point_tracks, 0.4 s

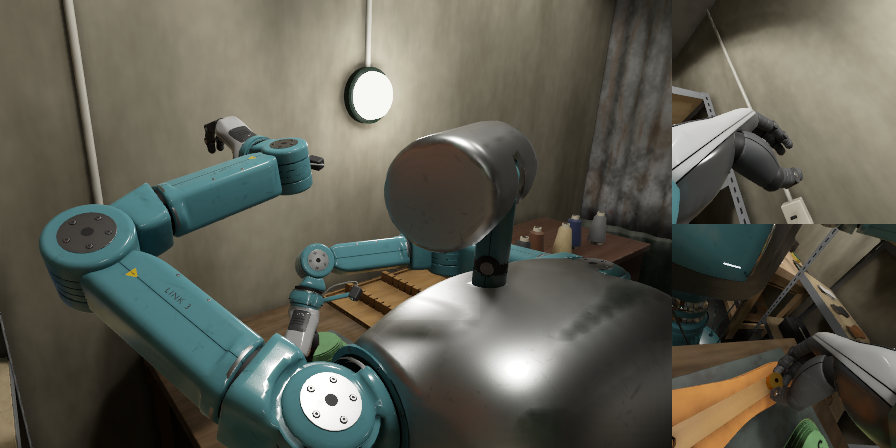R -62 292 865, 0 95 31, -33 30 -90, 11, tips 12 33 124, 24 63 125, 6 54 124. L -204 -120 850, -48 31 82, 49 87 -4, 31, tips 15 -24 125, 24 -70 125, 6 -70 125. Base. Camera 614, 0 -95 -30
0: (299.9, 324.3, 0.827)
1: (304.7, 376.8, 0.879)
2: (298.1, 386.8, 0.851)
3: (0.012, 0.033, 0.124)
4: (0.024, 0.063, 0.125)
5: (0.006, 0.054, 0.124)
10: (243.4, 124.9, 0.751)
11: (229.1, 169.1, 0.849)
12: (215.3, 144.6, 0.851)
13: (0.015, -0.024, 0.125)
14: (0.024, -0.070, 0.125)
15: (0.006, -0.070, 0.125)
base: (0.000, 0.000, 0.000)

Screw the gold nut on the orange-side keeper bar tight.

0: (300.9, 324.2, 0.825)
1: (307.2, 380.7, 0.866)
2: (297.3, 383.9, 0.857)
3: (0.019, 0.055, 0.116)
4: (0.022, 0.049, 0.121)
5: (0.006, 0.049, 0.122)
10: (243.6, 124.7, 0.750)
11: (229.3, 169.1, 0.848)
12: (215.4, 144.4, 0.850)
13: (0.015, -0.023, 0.125)
15: (0.006, -0.071, 0.125)
